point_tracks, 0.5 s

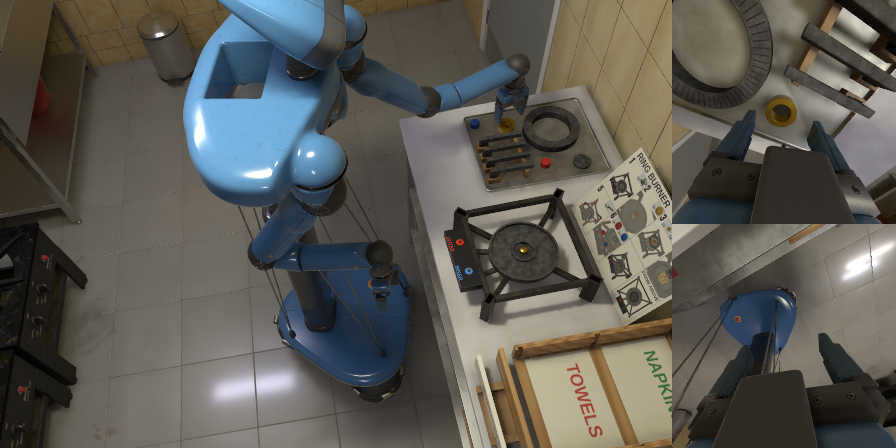R 142 202 1820, 12 54 84, -12 84 -52, 94. L 596 -376 2112, 11 55 83, -92 38 -13, 77. Base. Camera 1716, -12 -54 -83
0: (380.6, 272.0, 1.720)
1: (384.5, 274.0, 1.850)
2: (381.3, 308.6, 1.790)
10: (512.6, 88.3, 2.013)
11: (495.7, 118.8, 2.106)
12: (520.6, 108.6, 2.118)
base: (0.000, 0.000, 0.000)

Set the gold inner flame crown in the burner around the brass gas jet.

0: (380.7, 272.2, 1.720)
1: (384.6, 274.1, 1.850)
2: (381.4, 308.8, 1.790)
10: (510.9, 92.6, 2.045)
11: (495.2, 123.0, 2.138)
12: (518.7, 111.7, 2.152)
